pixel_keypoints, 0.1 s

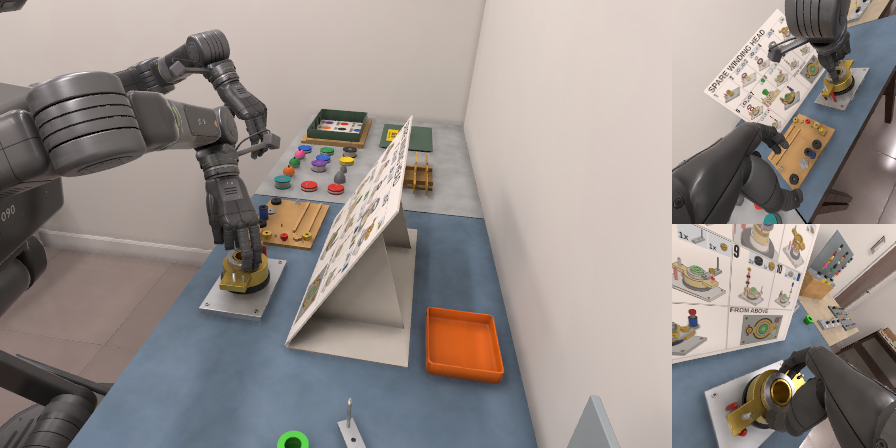R -162 52 818, -4 87 50, 43 46 -77, 53, tips 16 13 124, 24 81 125, 6 81 125, -10 42 56, -22 42 51. L -204 -170 1028, -3 87 50, -82 -31 48, 61, tips 15 -9 124, 24 -85 126, 6 -85 125, -10 -40 66, -21 -40 59. Base. Camera 533, 3 -87 -50

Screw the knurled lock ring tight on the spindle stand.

R403452501404530494411556507t499512498i500493500m501493499r500501500l501499501 L404304500t500500500i500500500m500500500r500500499l499500499
